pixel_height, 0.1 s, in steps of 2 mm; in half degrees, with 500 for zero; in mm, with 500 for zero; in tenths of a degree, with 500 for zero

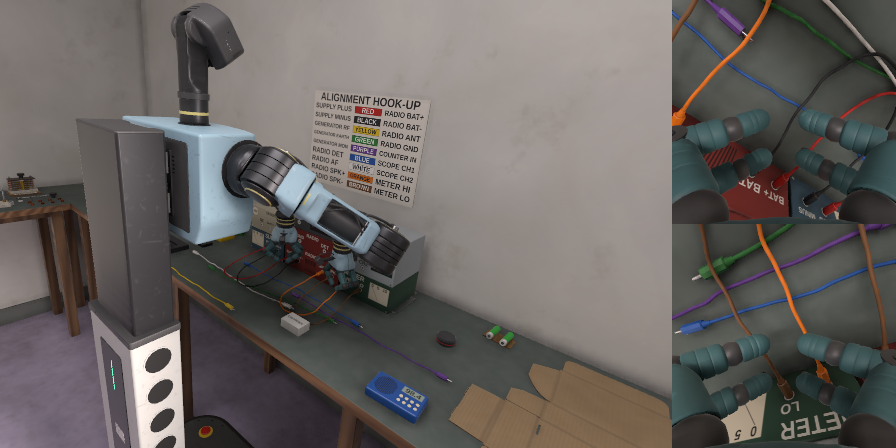R 66 562 1011, 3 100 2, -49 0 87, 19, tips 19 -18 109, 19 17 109, -19 18 109, -19 -18 109. L -129 543 1128, 0 100 0, -100 0 -2, 19, tips 19 18 110, 19 -18 109, -19 -17 109, -19 17 109. Base. Camera 1403, 3 32 95, 100 -10 0

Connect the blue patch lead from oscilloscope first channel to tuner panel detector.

R338291422499523501500t500500500i500500500m500500500r500499501 L282262430501484499499t500500500i500500500m500499500r500501500 B500500500
